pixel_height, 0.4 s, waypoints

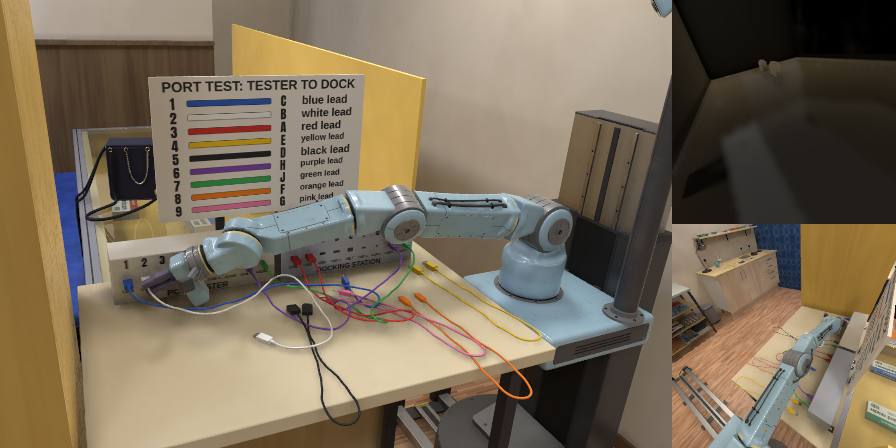R -331 544 992, -89 42 -17, 39 90 19, 5. Base. Camera 599, 2 38 93, 100 -5 0

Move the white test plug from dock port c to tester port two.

R149284054501501500515 B500500500
